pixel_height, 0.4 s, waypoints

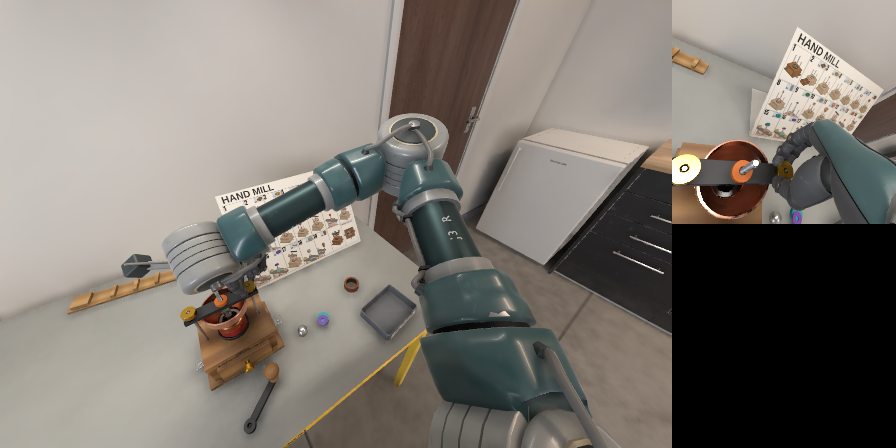R -197 402 300, -1 100 -1, -11 0 99, 13, tips 13 33 123, 24 56 124, 6 67 126, -10 41 58, -21 40 52. Base. Camera 587, 0 61 79, 100 0 0

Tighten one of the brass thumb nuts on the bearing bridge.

R246284184500587500491t502507499i499502501m500490497r499502498l500501499 B500500499
